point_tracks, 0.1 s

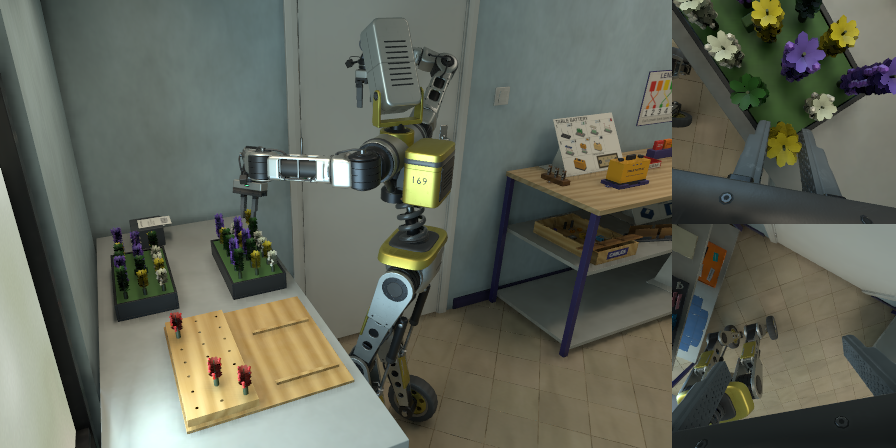R 115 -462 1902, 0 91 41, 45 -37 81, 110. L -305 -30 1758, -10 98 18, -93 -15 33, 28. Base. Camera 839, 0 -91 -41
0: (366.2, 67.6, 1.853)
1: (358.3, 103.7, 1.849)
2: (372.1, 97.8, 1.955)
10: (249.7, 180.1, 1.736)
11: (241.5, 213.3, 1.766)
12: (253.5, 215.3, 1.750)
base: (0.000, 0.000, 0.000)

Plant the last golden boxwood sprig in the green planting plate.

10: (249.7, 181.8, 1.738)
11: (245.0, 215.5, 1.763)
12: (250.0, 216.4, 1.756)
